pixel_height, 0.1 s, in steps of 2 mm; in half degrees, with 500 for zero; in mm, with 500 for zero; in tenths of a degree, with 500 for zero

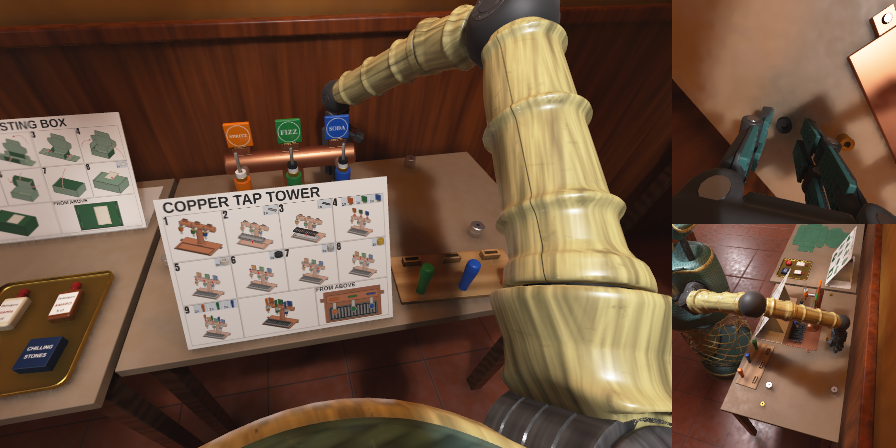R 2 558 848, 0 100 0, -65 0 -76, 37. Base. Camera 1320, 0 69 72, 100 0 0

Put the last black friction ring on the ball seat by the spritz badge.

R336169377500500500500 B500500500
